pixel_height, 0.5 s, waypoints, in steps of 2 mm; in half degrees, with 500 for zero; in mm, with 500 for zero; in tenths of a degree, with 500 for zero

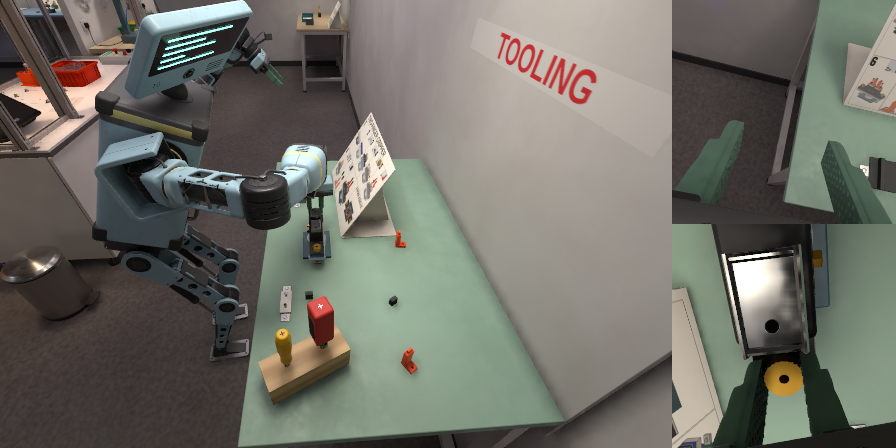R -60 660 816, 0 100 0, -98 0 -18, 24. L -225 404 1331, 65 76 6, 9 0 -100, 58. Base. Camera 1590, 1 66 75, 100 -1 0

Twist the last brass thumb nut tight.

R315210465500451500515 L278080593500500500500 B500500500
